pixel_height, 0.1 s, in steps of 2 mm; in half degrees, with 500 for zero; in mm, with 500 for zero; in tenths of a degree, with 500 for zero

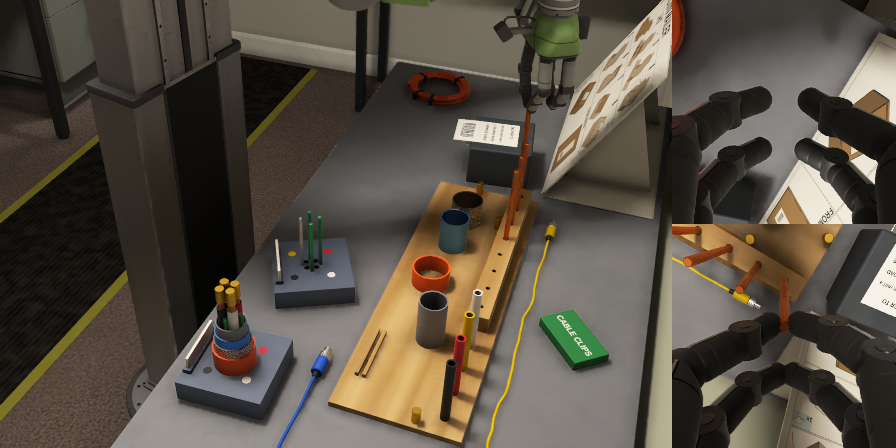R 323 605 1108, 1 100 0, -16 0 99, 2, tips 18 -8 146, 18 10 147, -18 5 146, -18 -5 146. L 411 669 1502, 0 100 -1, 100 0 3, 15, tips 18 16 147, 18 -15 147, -18 -15 147, -18 15 147. Base. Camera 1626, 0 61 79, 100 0 0

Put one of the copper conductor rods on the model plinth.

R520098517500510501498t500515492i500476487m500479488r500520488 L539034479500500500501t500501499i500500500m500500500r500500500 B500500500
